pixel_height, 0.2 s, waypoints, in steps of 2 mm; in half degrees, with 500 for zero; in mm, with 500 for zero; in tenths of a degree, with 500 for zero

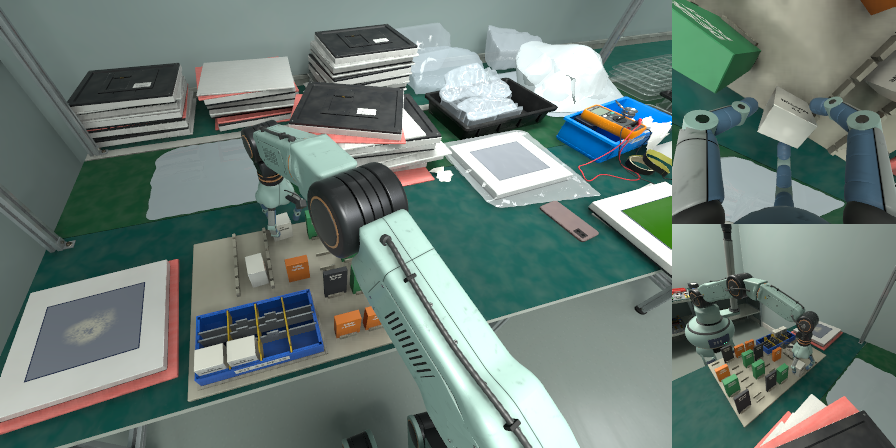R -151 622 551, 1 100 -2, -92 0 -39, 67, tips 0 -42 147, 36 21 147, -36 20 147. Base. Camera 1437, 0 75 66, 100 0 0

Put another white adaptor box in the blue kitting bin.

R280221406500500500501i501501500m500500500 B500501500
